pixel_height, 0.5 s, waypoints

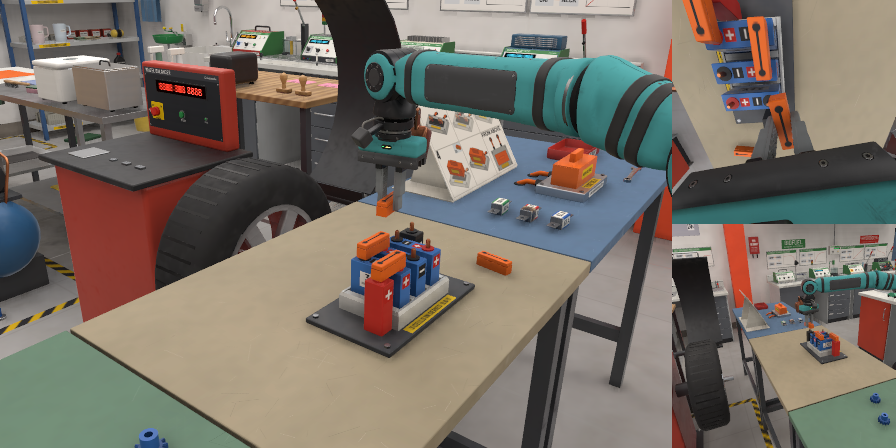R 97 362 1013, -1 100 0, -88 -1 48, 19. Camera 528, 0 37 93, 100 0 0

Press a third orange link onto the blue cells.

R405211147499518499481
